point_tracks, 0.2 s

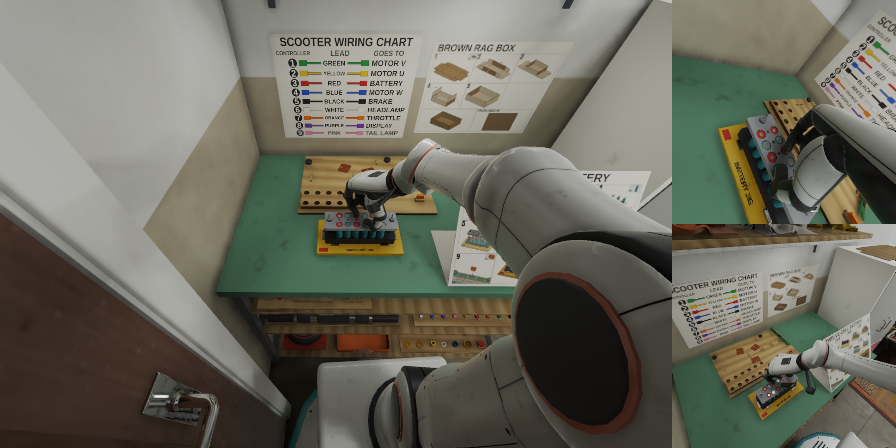R 72 -12 750, -1 65 76, -58 -62 52, 12, tips 24 43 154, 25 89 156, 9 64 89, -15 61 79, -31 60 72. Base. Camera 635, 0 -66 -75
0: (364.7, 186.9, 0.659)
1: (364.2, 222.4, 0.742)
2: (357.0, 215.5, 0.758)
3: (0.024, 0.043, 0.154)
4: (0.025, 0.089, 0.156)
5: (0.009, 0.064, 0.089)
6: (-0.015, 0.061, 0.079)
7: (-0.031, 0.060, 0.072)
base: (0.000, 0.000, 0.000)

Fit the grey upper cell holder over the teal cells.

0: (365.0, 186.6, 0.658)
1: (364.6, 222.3, 0.740)
2: (357.2, 215.2, 0.757)
3: (0.025, 0.043, 0.154)
4: (0.024, 0.090, 0.156)
5: (0.009, 0.064, 0.090)
7: (-0.030, 0.059, 0.072)
